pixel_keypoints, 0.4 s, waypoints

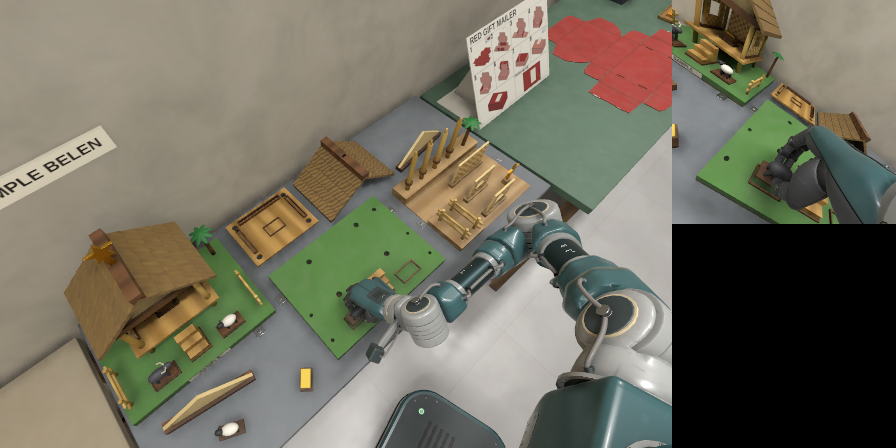R 53 199 840, -12 47 87, -67 -69 28, 18, tips 15 31 124, 24 63 125, 6 63 125, -9 41 58, -20 38 54. Base. Camera 897, -2 -51 -86

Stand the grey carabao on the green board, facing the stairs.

R532607506525635508518624503t501510497i499494498m500495498r500500499l501500500 B500500500
